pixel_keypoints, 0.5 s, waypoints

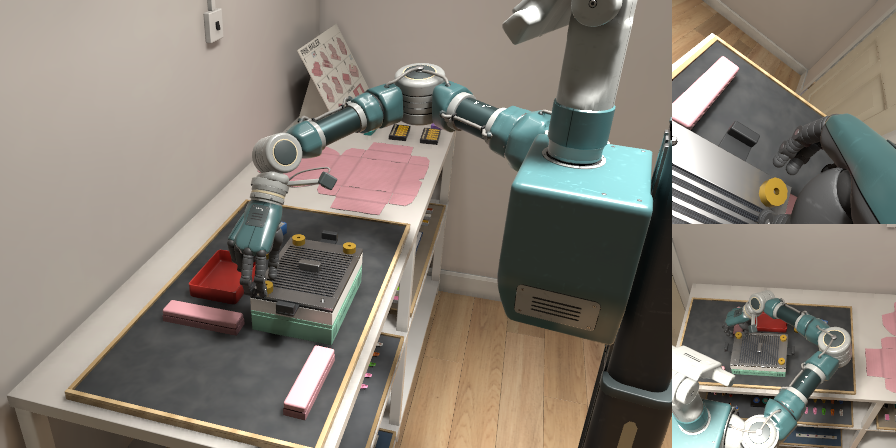R -123 100 1127, 0 88 48, -33 45 -83, 41, tips 15 18 124, 24 74 126, 6 75 126, -10 41 60, -22 40 54. Base. Camera 743, 2 -88 -48

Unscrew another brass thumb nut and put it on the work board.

R425493501441576491413591511t500501500i501500500m500500500r500499504l500499504 B500500500
